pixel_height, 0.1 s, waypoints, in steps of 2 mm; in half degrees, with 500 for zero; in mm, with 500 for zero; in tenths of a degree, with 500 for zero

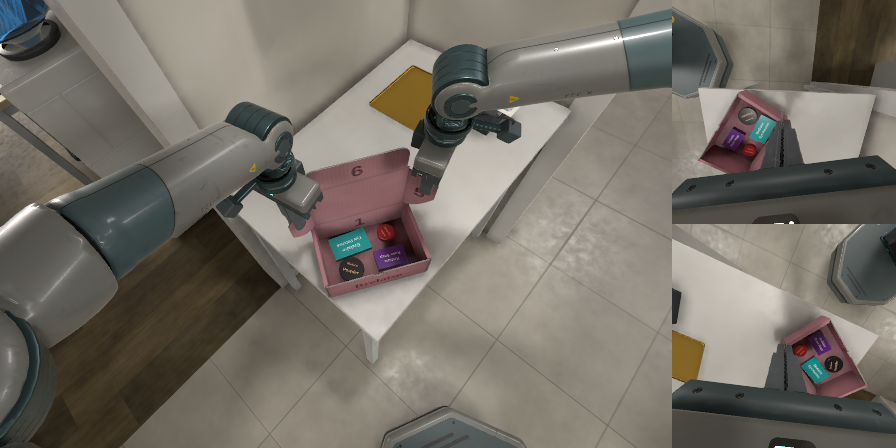R 124 565 380, -2 100 8, -47 6 -88, 2. L -134 567 317, -2 100 8, -84 -6 54, 2. Base. Camera 1539, -9 88 47, 99 10 0

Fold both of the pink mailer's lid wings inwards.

R417201483510583514498 L312229482515420492498 B500500500
